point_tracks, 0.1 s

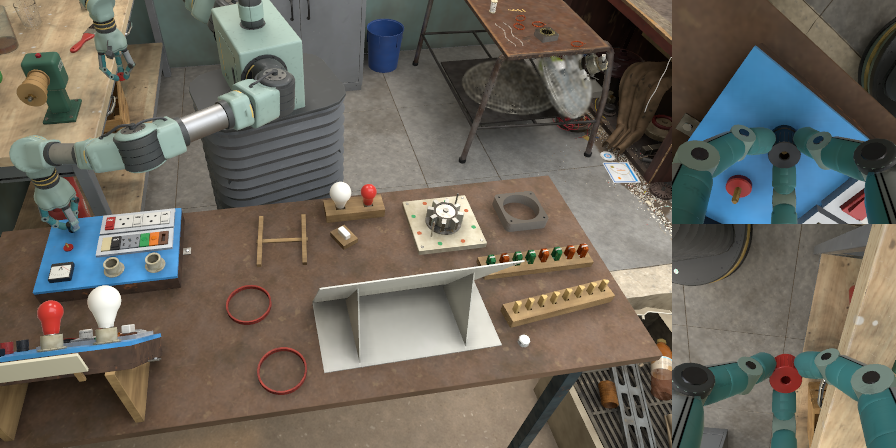R -675 -470 1668, -1 69 73, -97 -18 16, 17, tips 0 -15 146, 14 9 146, -15 9 146. L -701 -1 1400, 0 68 73, 21 -71 67, 16, tips 0 17 146, 13 -8 146, -14 -8 147. Base. Camera 1903, 1 -68 -73
0: (108.4, 37.4, 1.580)
1: (125.3, 74.2, 1.665)
2: (114.8, 72.6, 1.671)
3: (0.000, -0.015, 0.146)
4: (0.014, 0.009, 0.146)
5: (-0.015, 0.009, 0.146)
10: (51.3, 189.4, 1.312)
11: (72.7, 217.7, 1.412)
12: (65.2, 227.6, 1.388)
13: (0.000, 0.017, 0.146)
14: (0.013, -0.008, 0.146)
15: (-0.014, -0.008, 0.147)
base: (0.000, 0.000, 0.000)

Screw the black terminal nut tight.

0: (108.5, 37.4, 1.580)
1: (123.2, 73.8, 1.666)
2: (117.0, 72.9, 1.669)
3: (0.001, -0.006, 0.141)
4: (0.000, 0.001, 0.138)
5: (-0.003, 0.004, 0.141)
10: (51.4, 189.0, 1.312)
11: (73.1, 220.5, 1.404)
12: (64.9, 224.3, 1.395)
13: (0.000, 0.004, 0.141)
14: (-0.002, 0.001, 0.136)
15: (0.003, 0.002, 0.137)
